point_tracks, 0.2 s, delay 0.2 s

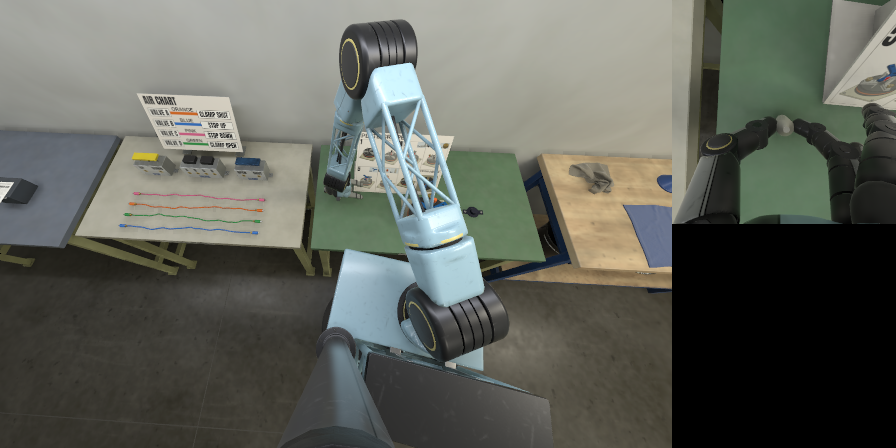R 16 -162 1152, 4 2 100, 100 1 -4, 18, tips 0 -21 176, 30 107 170, 0 21 178, -30 107 171. Camera 1072, 0 -38 -92
0: (337.4, 185.7, 1.033)
1: (334.4, 190.1, 1.153)
2: (342.0, 190.1, 1.152)
3: (0.000, -0.021, 0.176)
4: (0.030, 0.107, 0.170)
5: (0.000, 0.021, 0.178)
6: (-0.030, 0.107, 0.171)

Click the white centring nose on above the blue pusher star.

0: (347.3, 182.7, 0.994)
1: (344.9, 187.5, 1.115)
2: (349.7, 187.6, 1.114)
3: (0.000, -0.007, 0.170)
4: (0.030, 0.099, 0.175)
5: (0.000, -0.001, 0.169)
6: (-0.030, 0.102, 0.174)
